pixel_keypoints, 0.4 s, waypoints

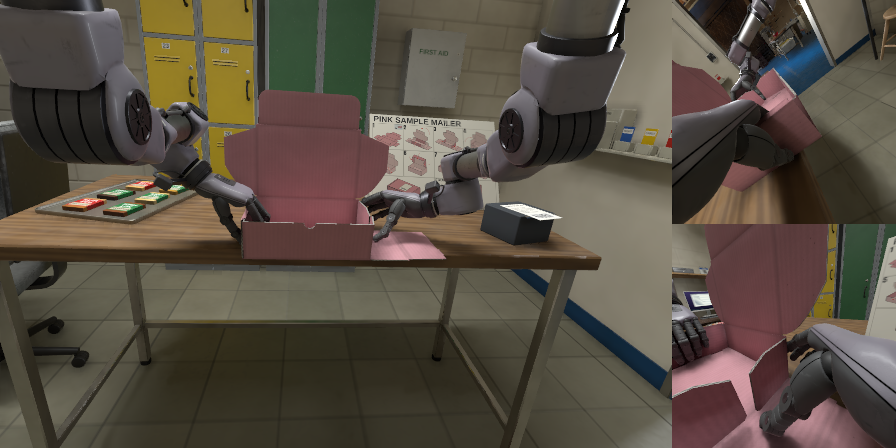R 71 1 817, -76 65 5, -44 -57 69, 88, tips 15 -4 123, 25 100 126, 5 100 125, -16 100 121, -39 97 106. L -191 29 712, 12 92 36, -99 15 -4, 16, tips 16 -47 124, 23 -76 125, 5 -80 125, -13 -76 122, -35 -78 109. Base. Camera 1097, 6 -94 -33

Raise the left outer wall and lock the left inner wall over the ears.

R569456493542530492518485498t487489496i500499500m500500501r500500500l500500500 L394445505403530502413528501t500492497i500500500m500500500r500500500l500502501 B500500500
